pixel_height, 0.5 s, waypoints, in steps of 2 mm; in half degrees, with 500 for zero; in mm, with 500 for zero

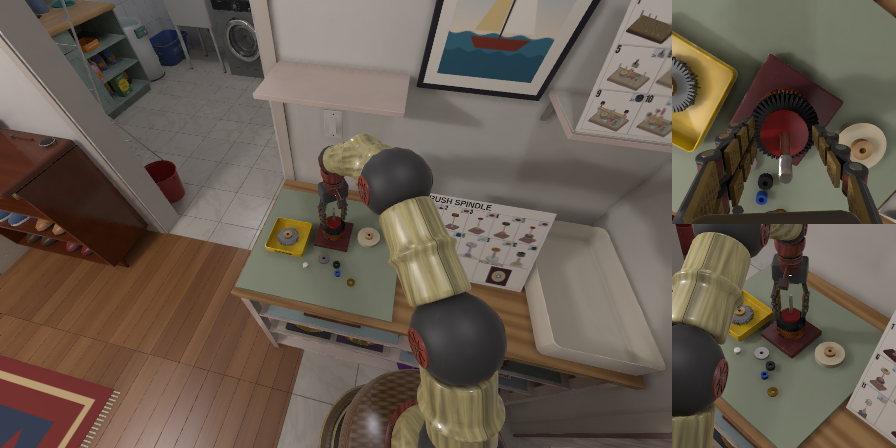R -7 814 642, 0 100 0, 93 0 36, 63. Camera 1769, 0 80 60, 100 0 0

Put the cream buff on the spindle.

R334202519500500500500
